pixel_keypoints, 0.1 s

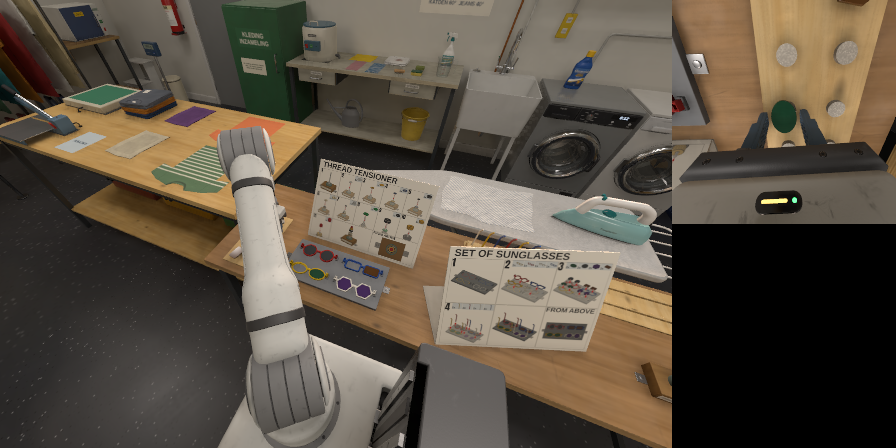R -245 22 1031, 0 70 72, -94 -24 23, 44. Base. Head -69 46. Camera 1634, 0 -69 -72

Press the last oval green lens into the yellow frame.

R432473500441508504435506495 B500500500
